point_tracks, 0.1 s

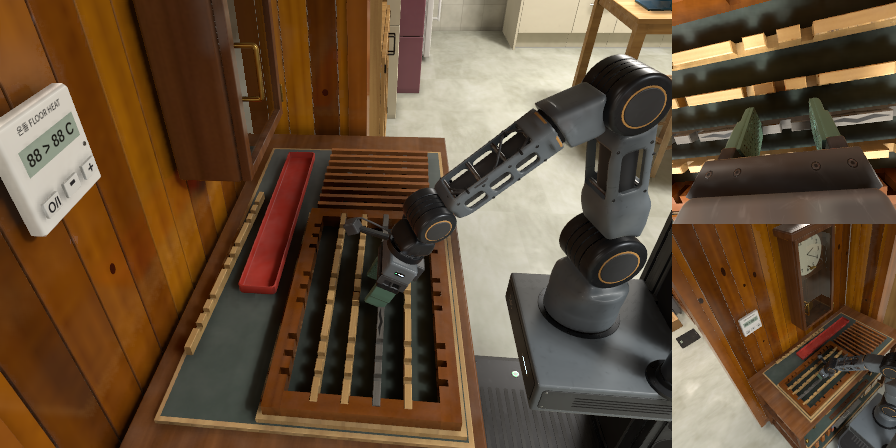R 78 118 927, -41 70 59, 11 -60 79, 58. Camera 1488, -3 -80 -61
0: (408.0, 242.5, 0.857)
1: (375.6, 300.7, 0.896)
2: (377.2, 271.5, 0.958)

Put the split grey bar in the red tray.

0: (408.5, 236.8, 0.849)
1: (375.9, 293.8, 0.892)
2: (377.3, 268.4, 0.946)
